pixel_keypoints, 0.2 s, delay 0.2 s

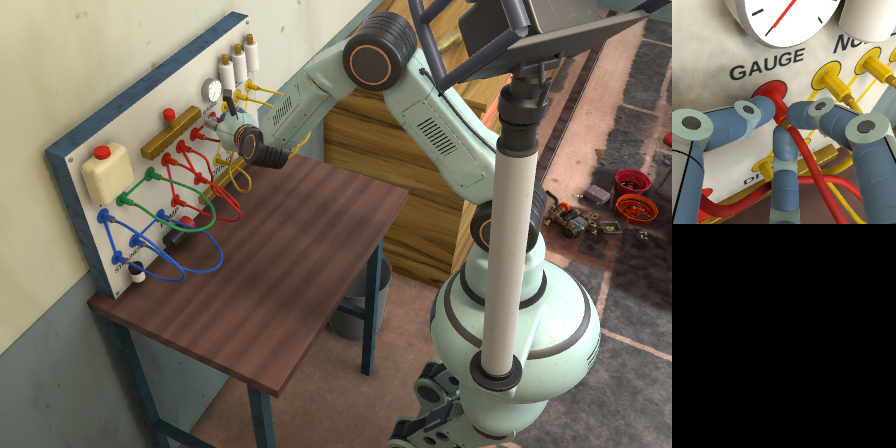R -264 -236 1510, -49 -35 80, 84 4 54, 9, tips 0 -16 147, 9 6 145, -9 6 145. Base. Camera 1948, 1 -72 -70

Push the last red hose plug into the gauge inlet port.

R402364502374343500389346503t500498500i508504502m492503502 B500500500
